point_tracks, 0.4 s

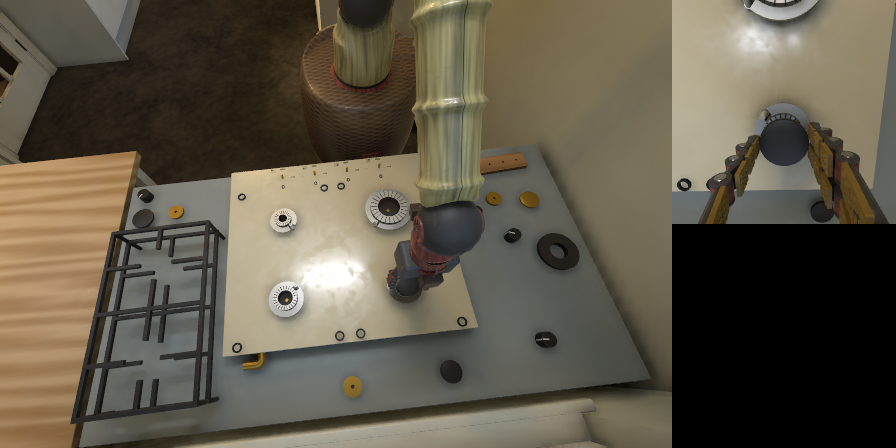R 155 120 642, 4 43 90, 99 -14 2, 56. Base. Camera 747, -4 -42 -91
0: (420.3, 261.8, 0.533)
1: (390.5, 281.8, 0.641)
2: (425.5, 276.7, 0.642)
base: (0.000, 0.000, 0.000)

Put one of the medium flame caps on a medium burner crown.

0: (419.6, 262.4, 0.536)
1: (392.0, 281.8, 0.644)
2: (422.5, 277.4, 0.646)
